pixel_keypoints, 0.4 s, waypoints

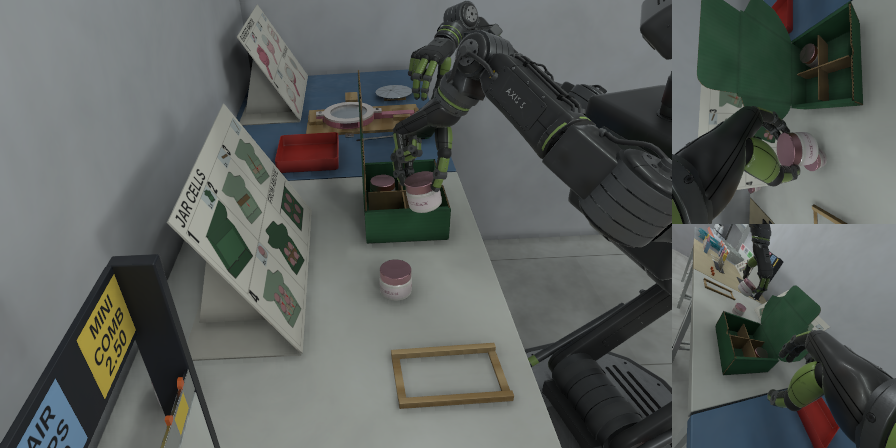R 213 -297 1222, -20 95 23, -58 8 -81, 54, tips 15 12 124, 24 81 125, 6 82 125, -10 41 66, -21 39 60. L 142 -74 891, -9 97 20, 62 22 -75, 48, tips 15 -14 125, 24 -78 125, 6 -76 125, -10 -43 56, -22 -42 50. Base. Camera 1453, -7 -83 -56

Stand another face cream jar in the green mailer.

R603228500597310502582304498t500500500i500500500m500500500r500500500l500500499 L571338646559433661541419639t500487498i499506499m500507499r500500500l501501501 B500500500
